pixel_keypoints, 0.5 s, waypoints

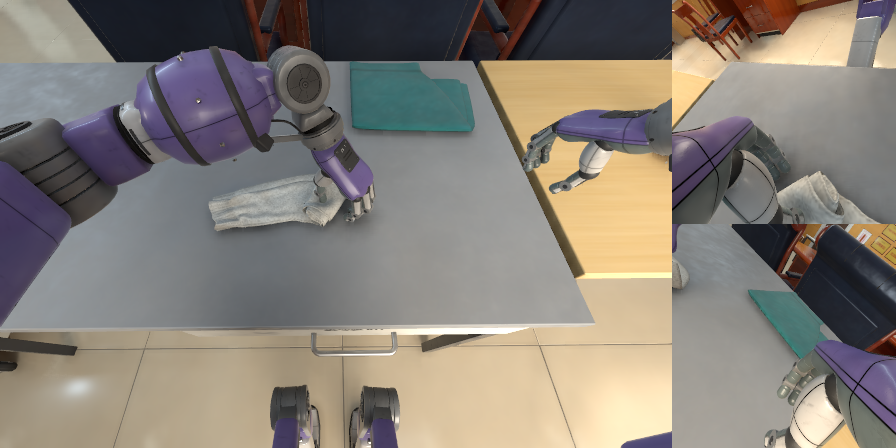R 342 -81 437, 1 50 87, -41 -79 46, 37, tips 15 21 124, 21 72 125, 4 73 125, -12 72 121. L 1 -34 490, -17 41 90, -85 -52 8, 41, tips 15 -19 124, 21 -75 125, 4 -75 125, -12 -75 122. Base. Head 0 60. Camera 1191, 0 -50 -87

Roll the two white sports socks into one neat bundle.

R770330501721445498692406503t500499500i500501500m500500500 L512414505485460503508481506t500495500i500505500m500507500r500507500 B500500500 E500499
